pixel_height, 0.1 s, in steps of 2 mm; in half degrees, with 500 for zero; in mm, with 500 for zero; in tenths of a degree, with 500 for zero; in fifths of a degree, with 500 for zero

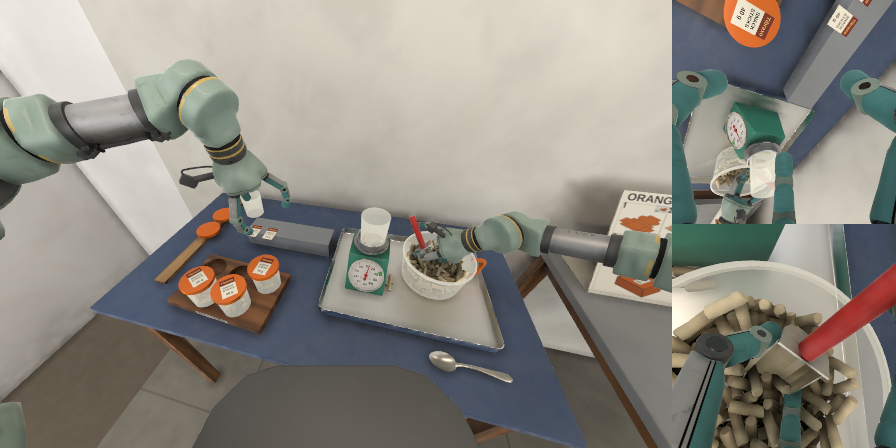R 256 505 462, -48 76 45, 69 1 72, 89, tips 0 -11 147, 68 41 144, -53 42 145. L -171 300 405, 6 96 26, -71 -14 69, 97, tips 0 56 147, 49 -28 147, -49 -28 147. Base. Head 0 40. Camera 1367, 0 65 76, 100 0 0

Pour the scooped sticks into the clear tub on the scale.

R427258429493500496485t500522486i498490502m505479502 L259208534500500500501t500501500i501500500m500500500 B500500500 E500500
